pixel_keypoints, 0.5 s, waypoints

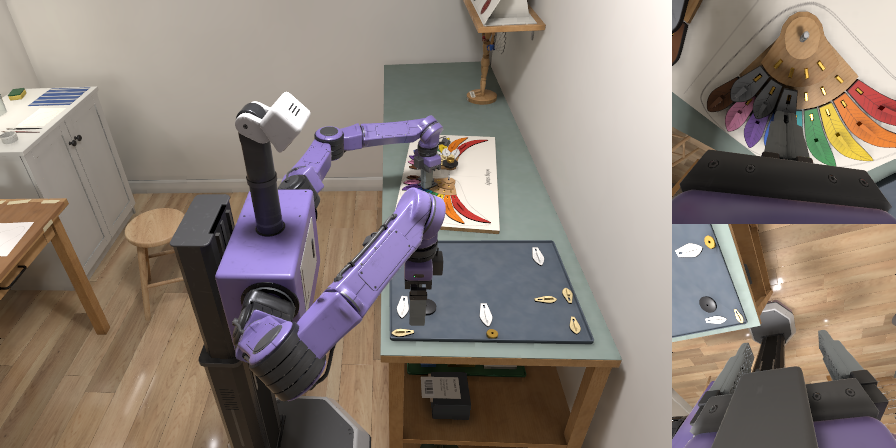R 158 150 1032, 7 80 59, -9 60 -80, 94. L 318 -142 1844, 6 80 59, 44 51 -74, 5. Base. Camera 1893, -6 -80 -59

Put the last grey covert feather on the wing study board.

R580542500 L590397503590443505588440501 B500500500
